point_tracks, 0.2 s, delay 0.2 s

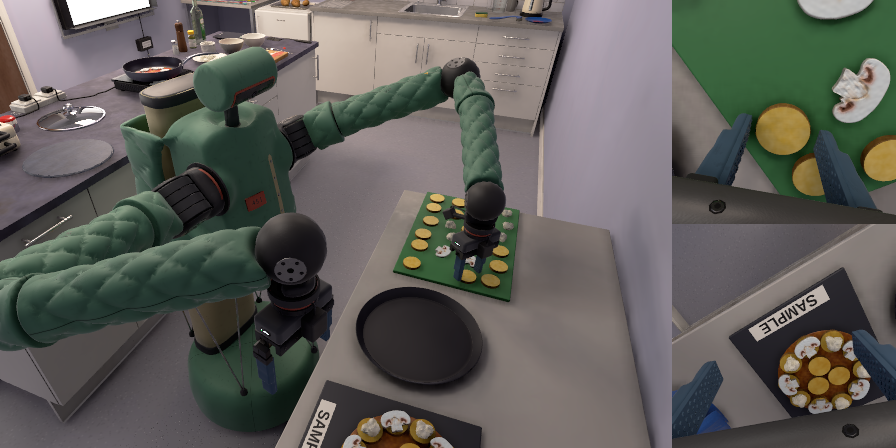R -57 199 671, -1 81 58, 61 -46 65, 110. L 330 118 1118, -1 81 58, 89 -26 37, 54. Camera 775, 1 -81 -58
0: (293.5, 298.6, 0.601)
1: (266.3, 385.7, 0.629)
2: (324.1, 329.2, 0.713)
10: (476.3, 231.8, 1.048)
11: (478.5, 265.8, 1.132)
12: (455.4, 274.7, 1.104)

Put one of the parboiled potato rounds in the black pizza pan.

0: (293.1, 298.3, 0.601)
1: (266.0, 385.5, 0.629)
2: (323.8, 328.9, 0.713)
10: (475.3, 234.5, 1.053)
11: (477.6, 268.2, 1.137)
12: (454.6, 277.2, 1.109)
